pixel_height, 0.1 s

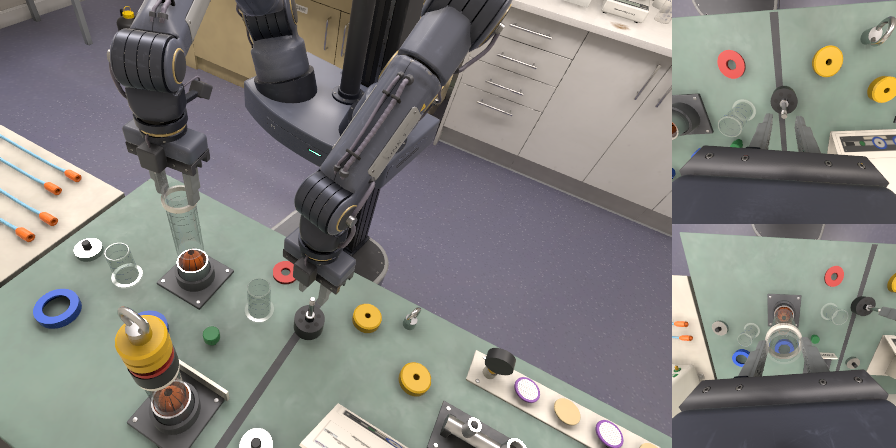R -198 507 495, 0 100 0, 93 0 -36, 49. L 39 631 401, 0 100 0, 80 0 -61, 32. Camera 762, 9 74 66, 99 -12 0

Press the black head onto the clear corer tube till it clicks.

R178197237500500500488 L311298105
